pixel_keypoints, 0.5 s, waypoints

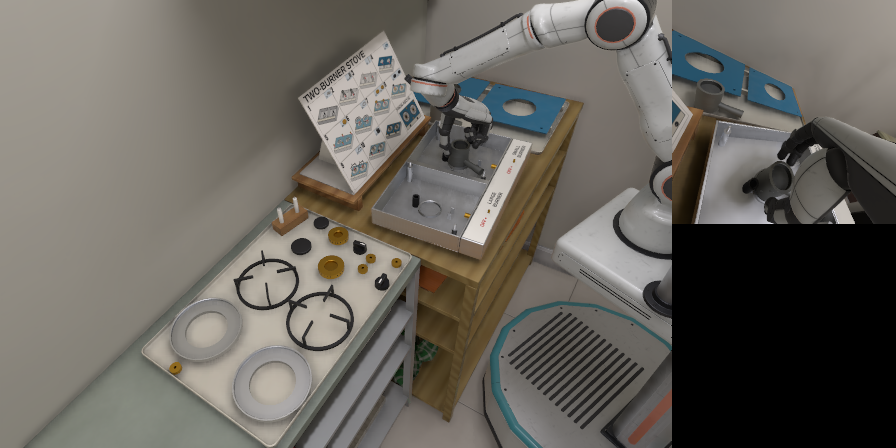R 359 -227 1395, 9 71 70, 90 -36 25, 66, tips 21 23 176, 34 110 178, 9 111 178, -14 57 94, -31 57 83. Base. Camera 942, -8 -70 -71

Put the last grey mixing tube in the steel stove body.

R628292513613359506634338518t500500500i500499500m500500500r500500500l501499501 B500500500
